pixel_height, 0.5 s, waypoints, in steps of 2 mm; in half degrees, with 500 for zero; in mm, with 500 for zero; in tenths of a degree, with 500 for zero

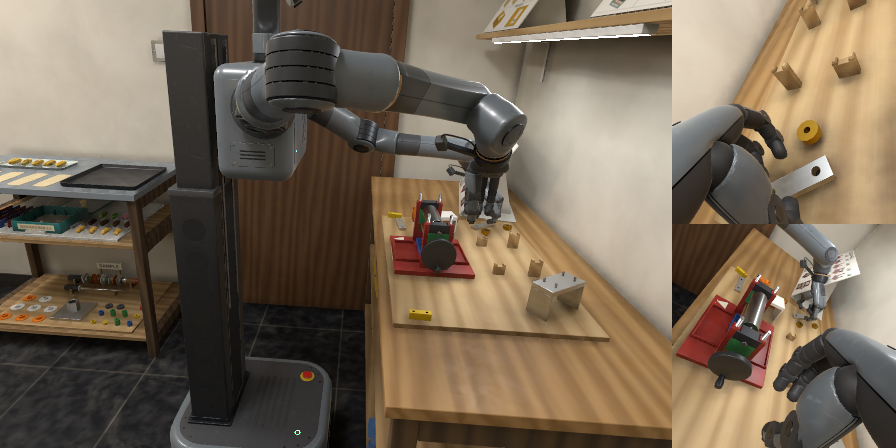R 290 296 840, 1 100 0, 31 -1 95, 31, tips 16 23 124, 26 70 124, 6 70 125, -15 71 121. L 500 498 1331, 1 100 -1, -60 1 80, 23, tips 17 -19 108, 26 -74 109, 6 -44 75, -13 -41 66. Base. Camera 1283, 2 37 93, 100 -4 0

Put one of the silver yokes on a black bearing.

R471211493500500500501t500499500i500500500m500500500r500499500 L482227380500500500491t500495499i500509500m500500499r500500500 B500500500
